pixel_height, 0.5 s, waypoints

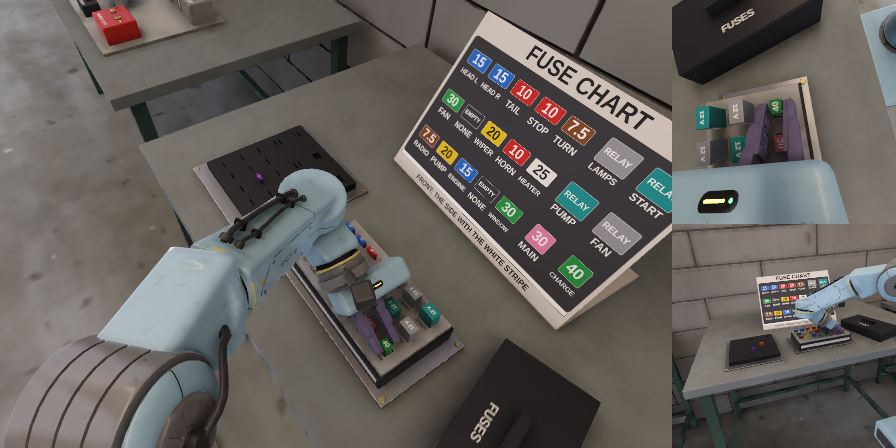R 63 530 234, 45 60 -66, -83 2 -55, 16. Base. Camera 585, 1 78 63, 100 -2 0

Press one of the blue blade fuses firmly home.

R378335074500500502500 B500500500
